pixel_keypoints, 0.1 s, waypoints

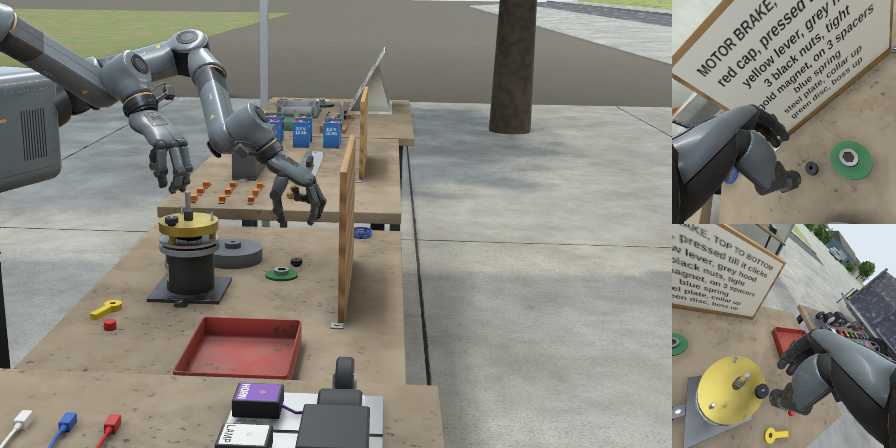R -309 -78 1614, 0 96 27, 69 20 -70, 33, tips 17 22 123, 26 71 125, 6 72 125, -13 41 67. L -85 -16 1847, -1 96 27, -99 -5 12, 48, tips 17 -15 123, 27 -79 124, 6 -79 124, -13 -40 67. Base. Camera 591, 1 -96 -27

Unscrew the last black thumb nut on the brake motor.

R332348502327439502343446502t500500501i500500500m500500500r500499500 L459405500443486500477489500t500500500i500500500m500500500r500500499 B500500500
